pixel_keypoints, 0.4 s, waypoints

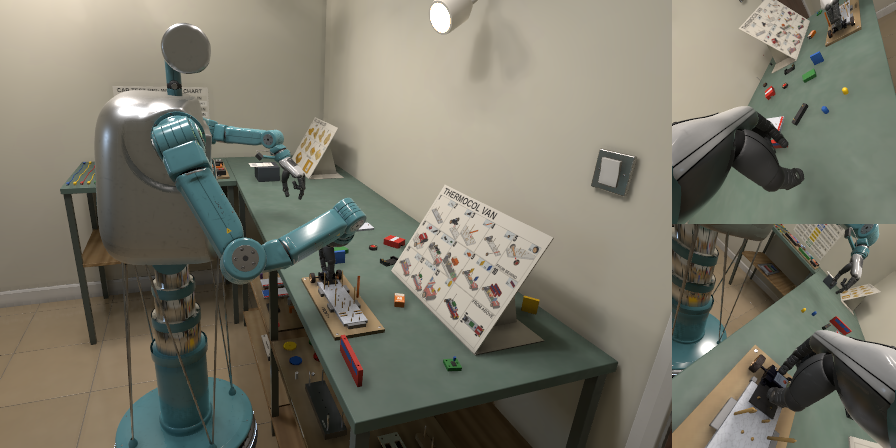R -25 134 1243, -4 95 31, -33 -31 89, 14, tips 15 27 124, 15 67 125, 6 44 64. L -158 -109 1678, -4 94 35, -89 -19 41, 24, tips 15 -19 124, 15 -74 126, 6 -44 74. Base. Camera 600, 4 -94 -35

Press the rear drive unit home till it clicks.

R491505497492568500489563494t500500500i500500500m500499509 L457408500451454501463457499t500500500i500500500m500501500 B500499500
